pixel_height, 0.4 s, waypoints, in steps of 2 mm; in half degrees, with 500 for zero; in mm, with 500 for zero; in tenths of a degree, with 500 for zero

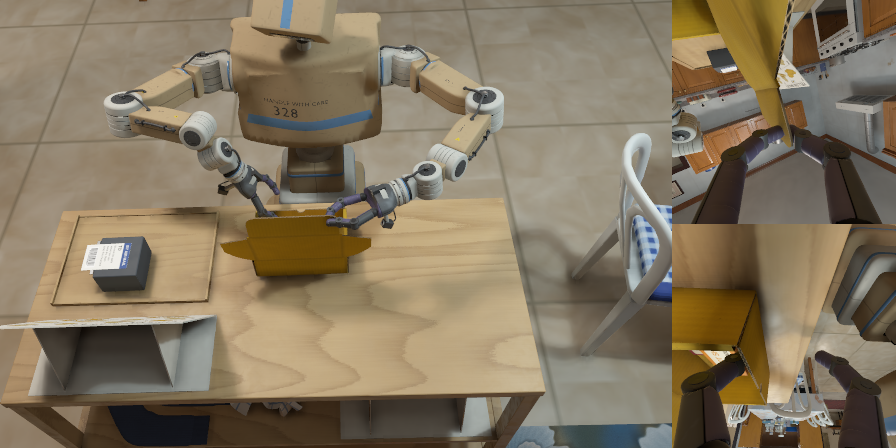R -214 1261 986, 50 86 1, -1 0 100, 72, tips 0 -44 146, 0 44 146. L -51 1048 773, -92 7 -38, 36 -22 -91, 0, tips 0 8 145, 0 -7 146. Base. Camera 2163, -3 81 59, 100 4 0

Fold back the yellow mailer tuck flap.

R274203451500500500501t500500500i500500500 L331212548436501482500t500474483i500536475 B500499500
